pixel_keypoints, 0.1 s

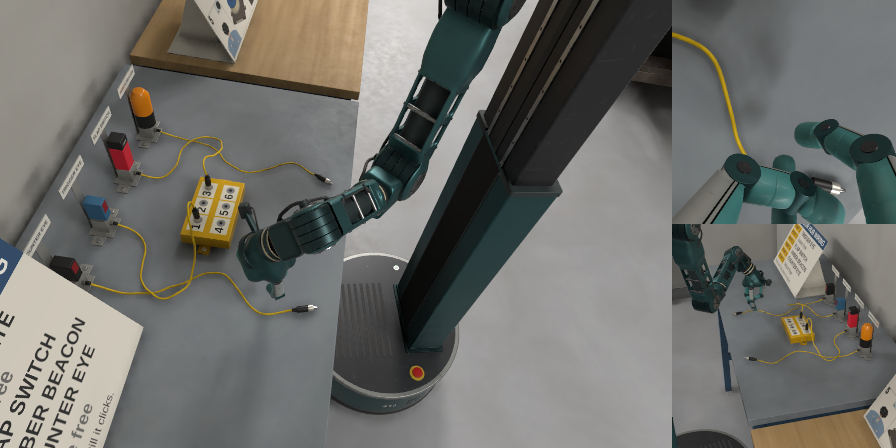R -132 102 908, -13 44 89, 99 8 10, 28, tips 0 30 107, 16 9 153, -16 9 153. Base. Camera 856, 12 -59 -80

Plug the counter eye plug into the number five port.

R431554491433596493457592486t500500500i500500500m499500500 B500500500
